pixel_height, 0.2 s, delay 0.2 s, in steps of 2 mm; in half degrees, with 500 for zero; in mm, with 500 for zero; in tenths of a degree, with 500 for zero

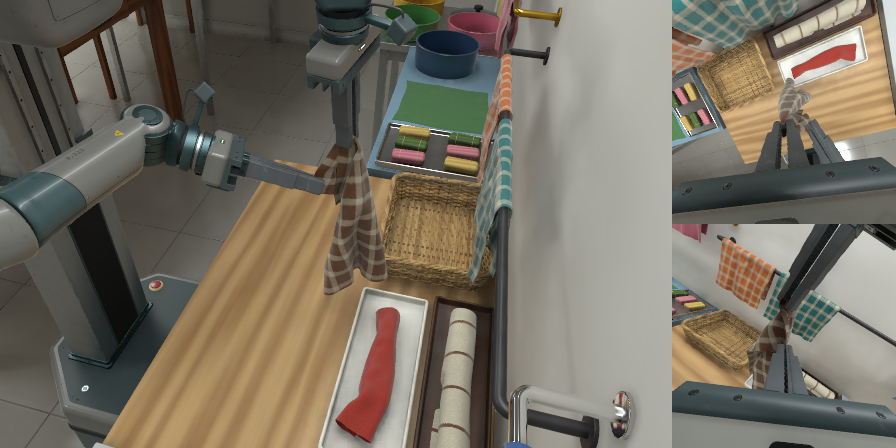R -18 494 644, 95 32 1, 11 -30 -95, 2. L 30 423 675, 7 99 12, -44 14 -89, 10. Base. Camera 1616, 2 67 75, 100 -3 0

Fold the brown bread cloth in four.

R304176572481493498498 L343134596500500500496 B500500500
